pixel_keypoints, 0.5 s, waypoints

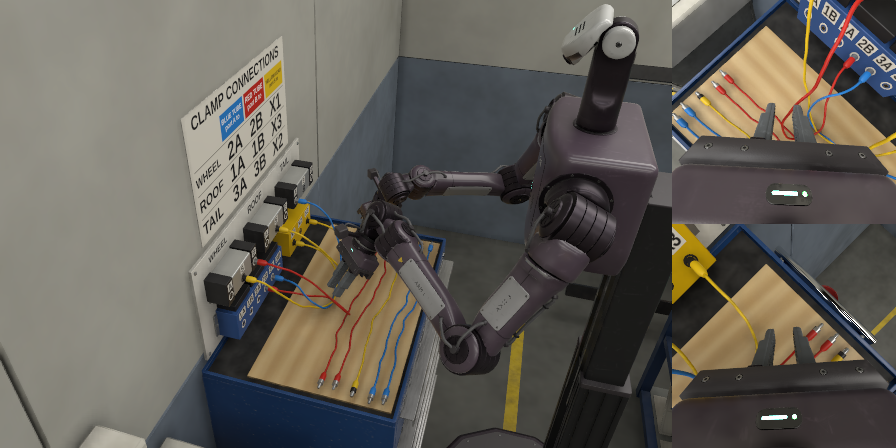R 94 1 1708, -27 44 86, 85 -31 43, 24. L 0 149 1402, -52 79 31, -37 -54 75, 24. Base. Camera 1085, 0 -81 -58

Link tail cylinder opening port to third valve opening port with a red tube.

R550479507540505516555505505 L518603477492668456508681464 B500500500
